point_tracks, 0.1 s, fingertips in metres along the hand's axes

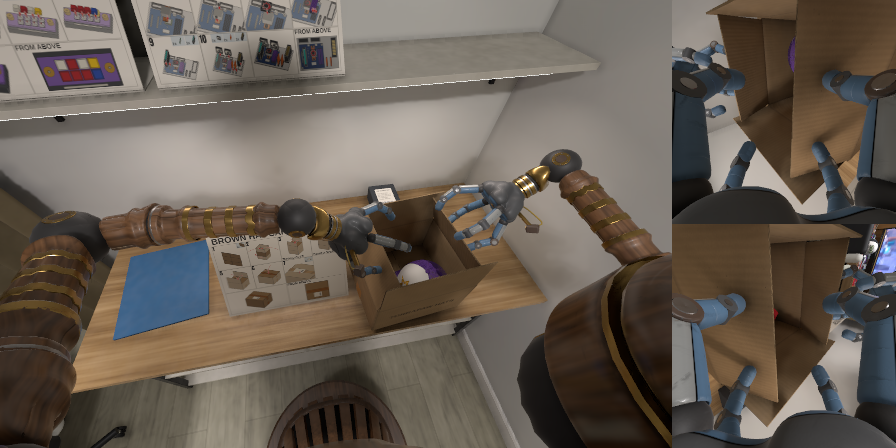R 348 7 756, -76 54 37, -60 -79 -8, 129, tips 0 -75 179, 75 0 179, 0 74 179, -74 0 178. L 131 52 721, 76 23 61, -24 97 -6, 130, tips 0 74 179, 75 0 179, 0 -75 179, -75 0 179. Base. Camera 907, 0 -62 -78
0: (495.3, 202.0, 0.712)
1: (469.2, 245.6, 0.762)
2: (440.1, 205.1, 0.750)
3 thumb: (0.000, -0.075, 0.179)
4 index: (0.075, 0.000, 0.179)
5 middle: (0.000, 0.074, 0.179)
6 ring: (-0.074, 0.000, 0.178)
10: (351.1, 232.9, 0.647)
11: (375.9, 268.2, 0.716)
12: (388.4, 215.8, 0.726)
13 thumb: (0.000, 0.074, 0.179)
14 index: (0.075, 0.000, 0.179)
15 middle: (0.000, -0.075, 0.179)
16 ring: (-0.075, 0.000, 0.179)
base: (0.000, 0.000, 0.000)

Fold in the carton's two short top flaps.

0: (480.7, 208.6, 0.720)
1: (458.3, 251.7, 0.775)
2: (426.8, 213.5, 0.767)
6 ring: (-0.075, 0.000, 0.179)
10: (364.5, 234.0, 0.667)
11: (383.8, 270.0, 0.738)
12: (397.6, 219.7, 0.753)
14 index: (0.074, 0.000, 0.179)
16 ring: (-0.074, 0.000, 0.179)
